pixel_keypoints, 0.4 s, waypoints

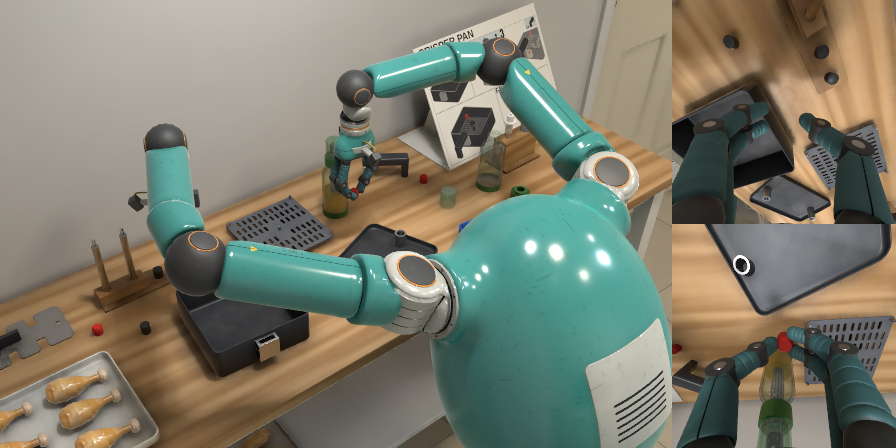R 39 -72 1596, 1 78 62, -81 37 -45, 9, tips 0 -15 145, 12 11 146, -12 12 146. L -288 47 1456, 1 78 62, -6 -62 78, 33, tips 0 26 145, 12 -24 147, -12 -24 147. Base. Camera 1068, -2 -78 -63

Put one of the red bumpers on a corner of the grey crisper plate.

R499401510503469508495474511t500510496i500492497m500492497 L340461500350521501346551498t500500500i500500500m500500500
